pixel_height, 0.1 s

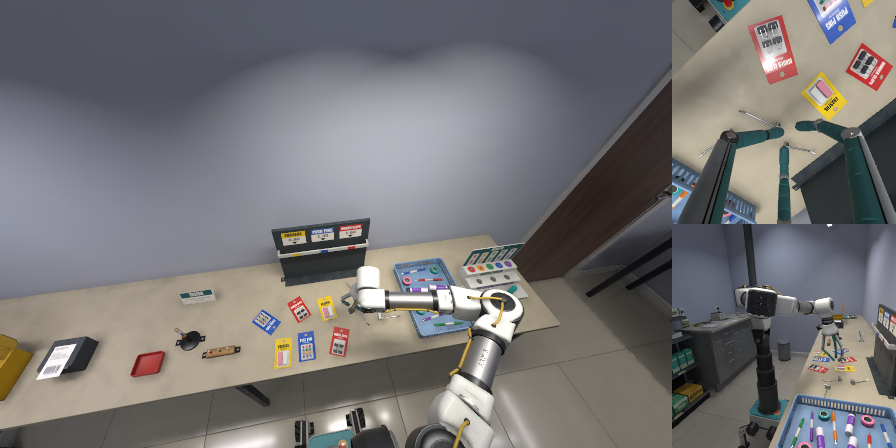R 77 983 467, -9 98 17, -49 -19 85, 27, tips 0 -6 200, 23 14 199, -23 14 199. Base. Camera 1100, 0 72 69, 100 0 0

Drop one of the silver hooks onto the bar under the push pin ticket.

R358303074501500500501t500500500i500500500m500500500 B500500500
